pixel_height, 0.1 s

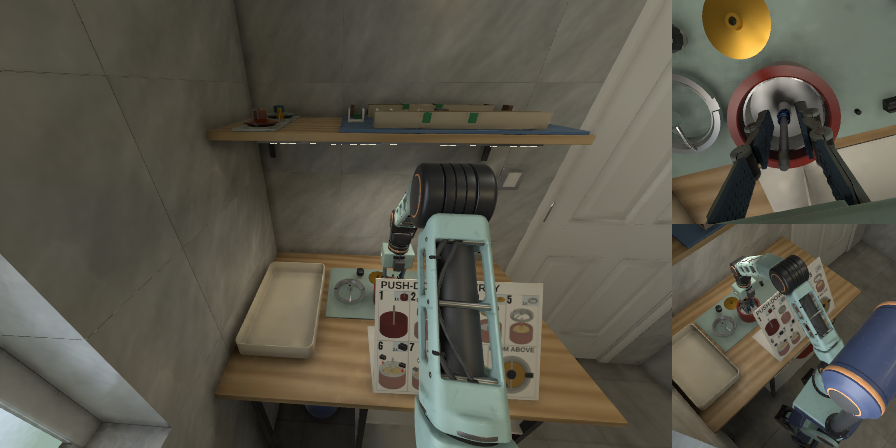R 196 615 566, 0 100 0, 100 0 -7, 30. Base. Camera 687, 0 52 86, 100 0 0

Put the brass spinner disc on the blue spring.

R391284093500500500500 B500500500
